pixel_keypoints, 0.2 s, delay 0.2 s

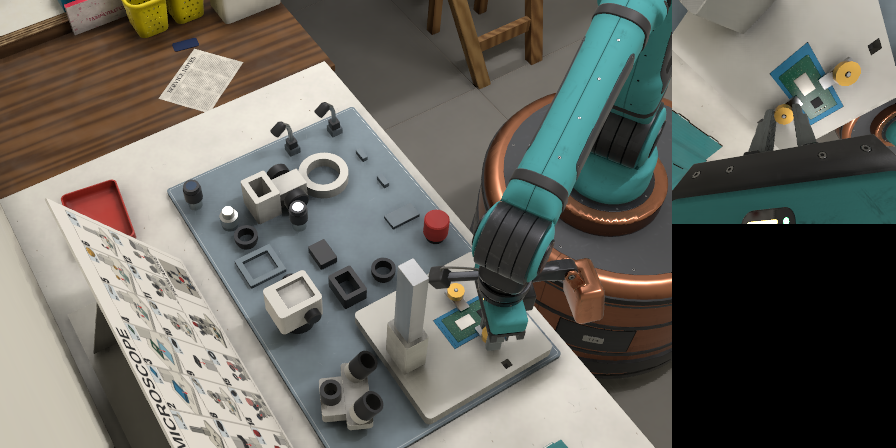R 223 156 1284, 2 60 80, -12 -80 59, 25. Camera 1183, -2 -59 -80

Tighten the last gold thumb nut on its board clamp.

R664594499650669505655652493
